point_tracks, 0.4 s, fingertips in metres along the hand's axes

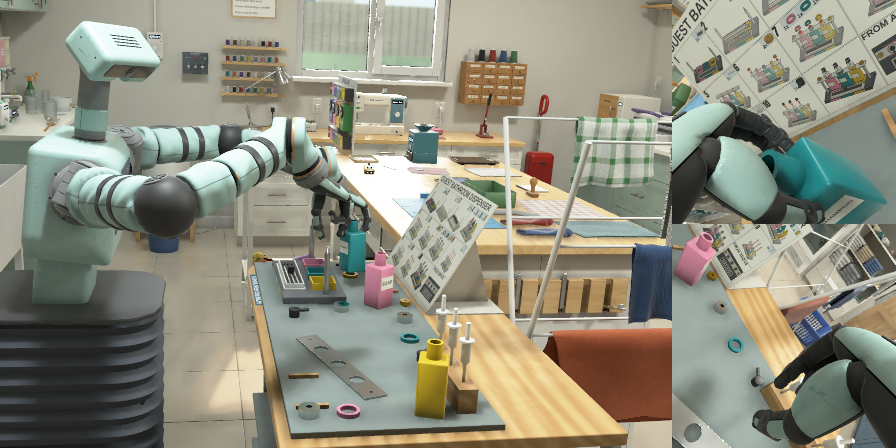R -9 15 1433, -4 97 24, 87 -8 49, 14, tips 13 21 104, 13 58 105, 5 36 62. L 45 18 1946, -4 97 25, -83 10 -54, 45, tips 13 -8 105, 20 -65 105, 6 -65 105. Base. Camera 631, 5 -97 -24
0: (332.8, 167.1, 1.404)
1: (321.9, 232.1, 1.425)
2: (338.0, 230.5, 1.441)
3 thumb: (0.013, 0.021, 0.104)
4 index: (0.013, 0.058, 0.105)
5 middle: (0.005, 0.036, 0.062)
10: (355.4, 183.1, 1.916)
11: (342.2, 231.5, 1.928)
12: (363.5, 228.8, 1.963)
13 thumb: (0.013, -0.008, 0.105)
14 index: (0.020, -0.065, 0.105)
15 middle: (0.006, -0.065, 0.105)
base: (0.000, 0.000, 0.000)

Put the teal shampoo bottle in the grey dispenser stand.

0: (332.6, 166.9, 1.405)
1: (321.8, 232.0, 1.425)
2: (337.9, 230.3, 1.442)
4 index: (0.013, 0.057, 0.105)
5 middle: (0.005, 0.037, 0.061)
10: (334.4, 176.1, 1.904)
11: (321.5, 223.6, 1.927)
12: (340.6, 223.2, 1.943)
13 thumb: (0.014, -0.028, 0.102)
14 index: (0.019, -0.054, 0.104)
15 middle: (0.005, -0.056, 0.103)
